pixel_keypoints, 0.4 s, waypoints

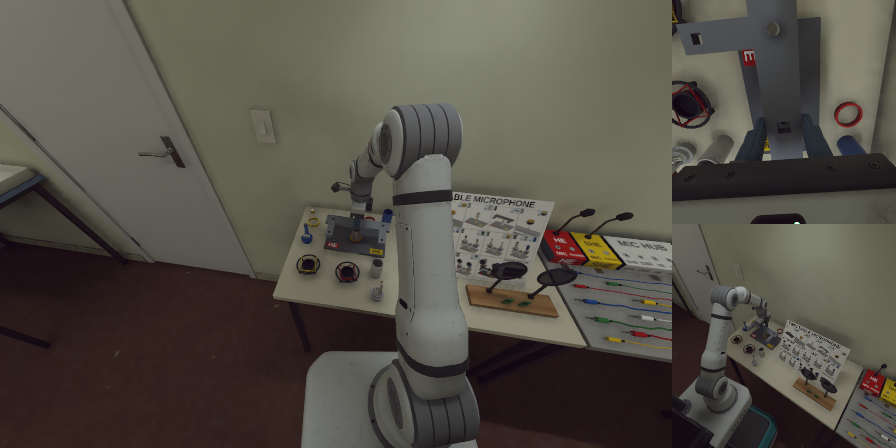R 81 -7 863, 0 69 72, 19 -71 68, 40. Base. Camera 734, 0 -69 -72

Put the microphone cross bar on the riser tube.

R523465514519507518521494508 B500500500
